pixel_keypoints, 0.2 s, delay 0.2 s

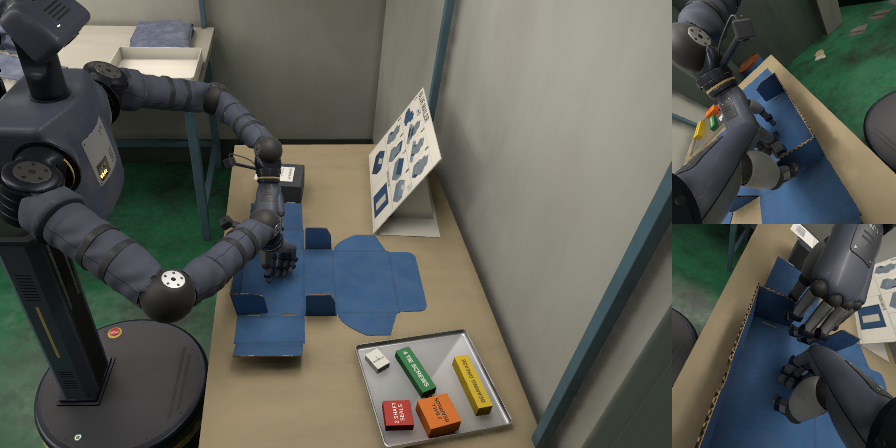R -164 129 1389, -9 89 45, 27 -41 87, 16, tips 15 31 124, 21 62 125, 4 63 125, -13 63 122, -28 65 109. L -192 25 1457, -4 78 63, -6 -63 77, 9, tips 23 -40 124, 19 -54 120, 4 -74 125, -12 -87 122, -28 -89 109. Base. Camera 1780, 4 -78 -63

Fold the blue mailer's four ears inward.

R437521509430591501438575513t501500501i501524504m499514505r500500500l500500500 L427460501429505505428522497t498511500i500487503m500491500r500491500l500492497 B500500500
